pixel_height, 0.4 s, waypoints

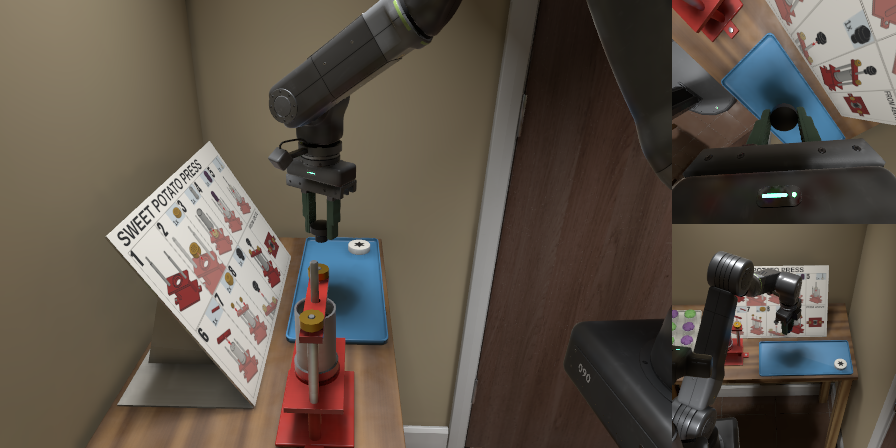R -26 339 705, 0 100 1, -81 -1 58, 36. Base. Camera 498, 0 43 91, 100 0 0

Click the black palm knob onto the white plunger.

R317217235499511499490 B500500500
